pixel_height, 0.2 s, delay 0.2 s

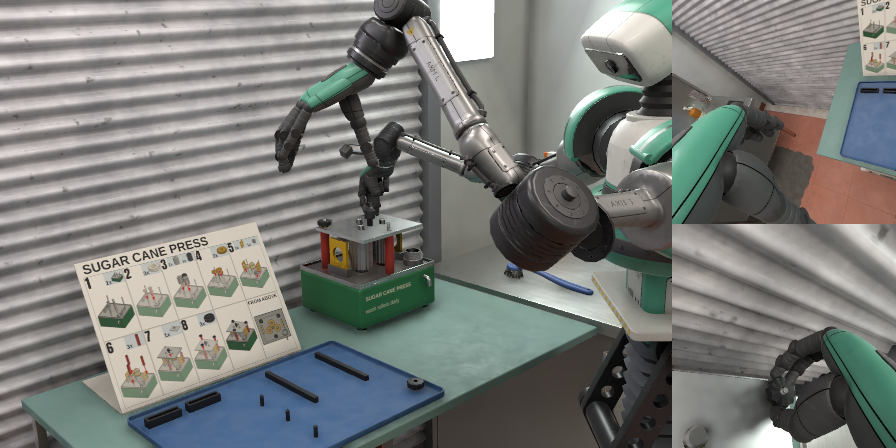R 68 511 1998, 0 100 1, -27 -1 96, 24, tips 9 27 124, 26 65 125, 6 68 126, -10 42 56, -22 42 51. L -18 213 1112, 0 100 0, 100 0 -7, 96, tips 15 12 123, 21 -106 124, 4 -106 125, -13 -107 122, -28 -104 102. Base. Camera 739, -1 26 96, 100 4 0

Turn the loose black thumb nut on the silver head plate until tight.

R371207228500501500513t503491500i499510500m500508500r500498502l500499503 L329159526 B500500500
